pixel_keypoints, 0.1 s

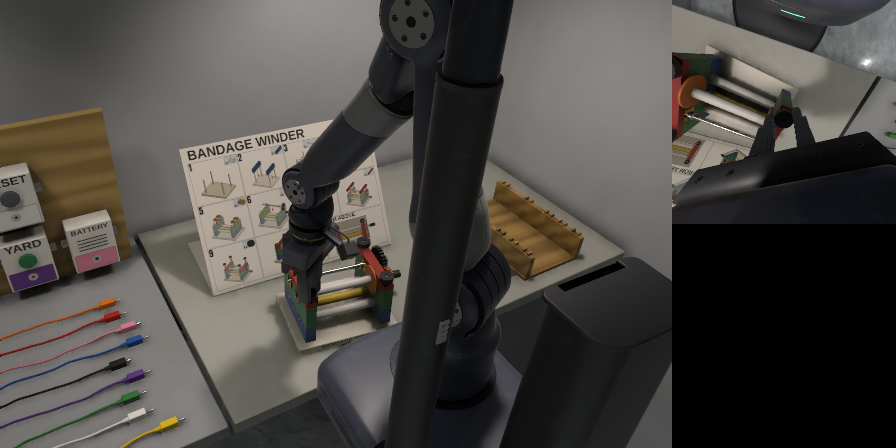R -46 116 1055, -3 81 59, -44 51 -73, 26. Base. Camera 851, 4 -81 -59

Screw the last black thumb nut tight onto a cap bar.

R473517501474581508472616493 B500500500
